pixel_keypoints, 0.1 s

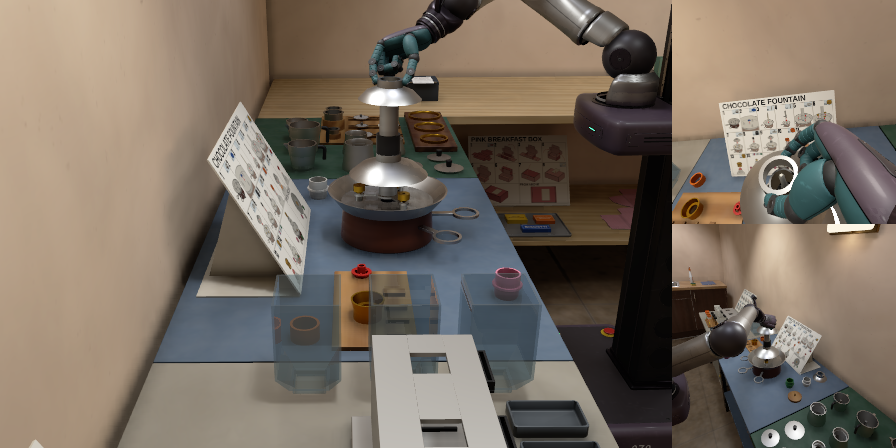R 108 -289 1453, -18 92 -36, -97 -9 24, 29, tips 15 16 125, 16 75 125, 6 45 63, -10 42 56, -22 41 51. Base. Camera 642, -1 -92 -39

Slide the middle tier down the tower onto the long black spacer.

R561210500561284502545282499t503525494i502476494m500500500r500500500l500501499
